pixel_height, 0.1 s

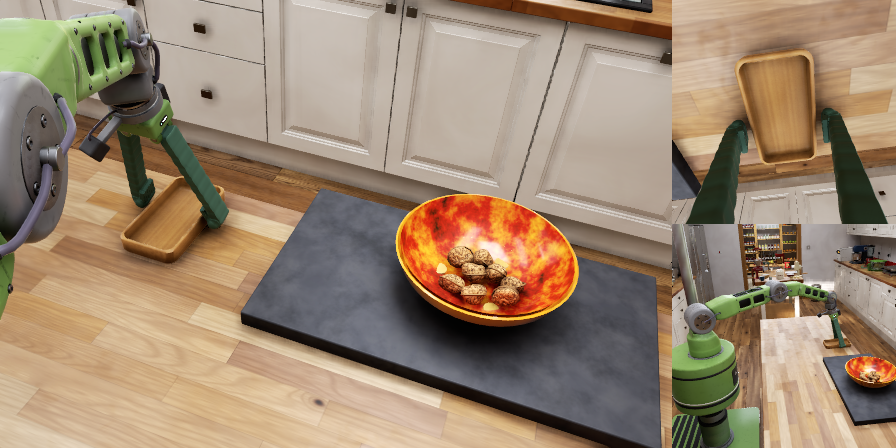R -224 640 764, 9 97 24, -94 0 35, 112. Camera 670, 3 66 75, 100 -4 0

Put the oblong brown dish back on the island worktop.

R178200037500500500528
